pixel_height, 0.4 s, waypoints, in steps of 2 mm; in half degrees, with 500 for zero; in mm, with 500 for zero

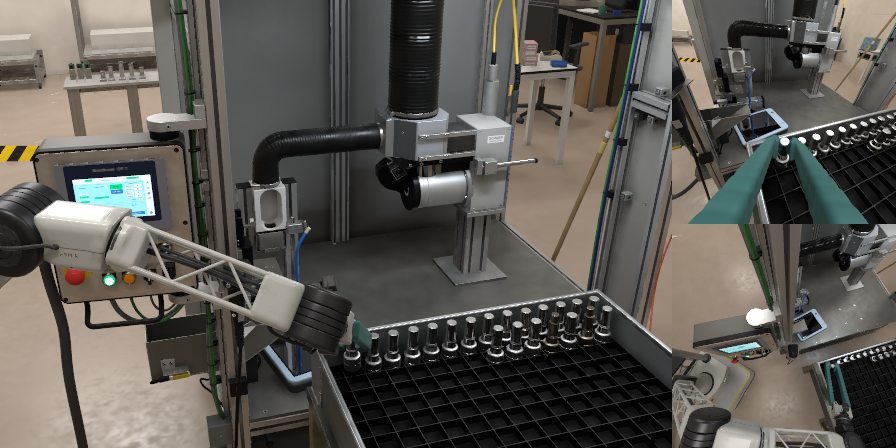R 29 877 1263, 15 63 76, 98 0 -19, 22. Camera 1767, 0 43 90, 100 0 0

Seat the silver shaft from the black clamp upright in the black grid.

R350342440500500500478
